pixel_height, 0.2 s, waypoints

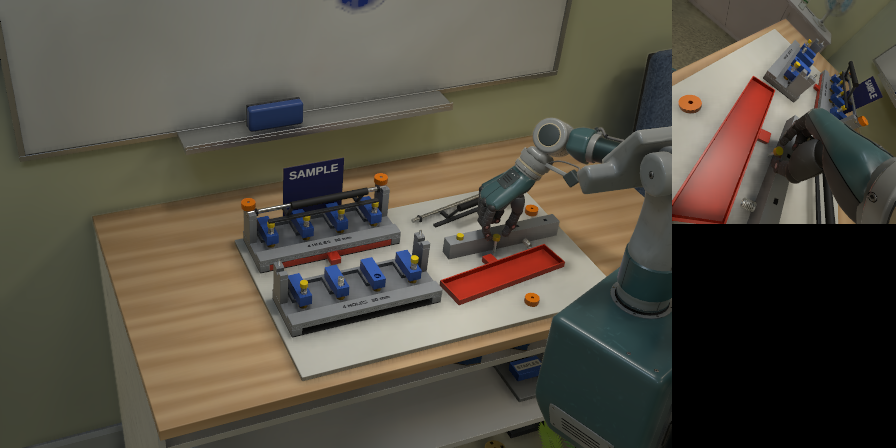R 373 1135 1503, 1 100 0, -93 1 -36, 11, tips 15 28 124, 15 66 125, 6 43 74, -10 40 66, -22 40 59. Camera 1197, 3 60 80, 100 -4 0

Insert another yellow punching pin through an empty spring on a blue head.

R496233058499499501501t500500501i499500500m500500500r500500500l500500500
